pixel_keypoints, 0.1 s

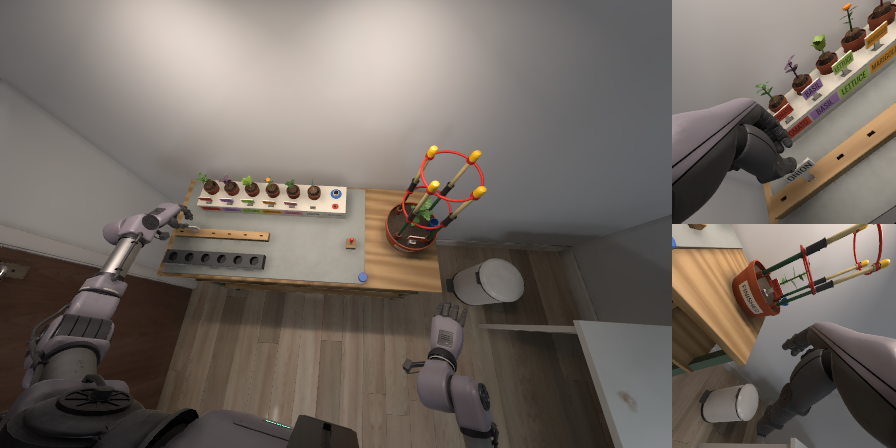R 333 311 686, 55 22 81, 12 -97 19, 96, tips 15 -12 123, 26 105 124, 5 106 125, -16 106 122, -40 102 103. L -576 -11 866, 2 33 95, -16 93 -32, 14, tips 15 -32 124, 22 -62 126, 5 -61 125, -11 -40 66, -27 -37 59. Base. Camera 924, 0 -40 -92

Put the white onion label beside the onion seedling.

R600659500606680499607620500 L324480512345507508350490512t500501500i500500500m500500500r500500500l500500499 B500500500
